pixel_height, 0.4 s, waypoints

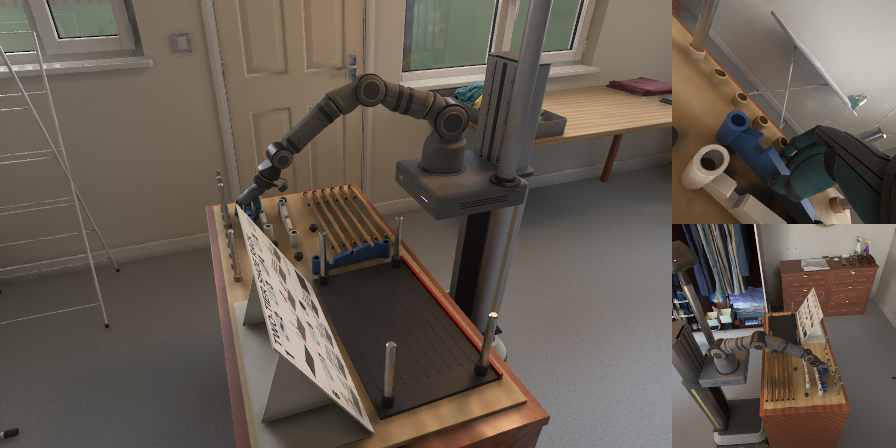R -268 650 1112, 0 100 0, -95 0 -30, 8, tips 14 30 104, 19 51 104, 3 50 102. Base. Camera 704, -1 51 86, 100 2 0

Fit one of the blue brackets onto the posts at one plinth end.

R248187155500517500492t501510497i499495498m500496498
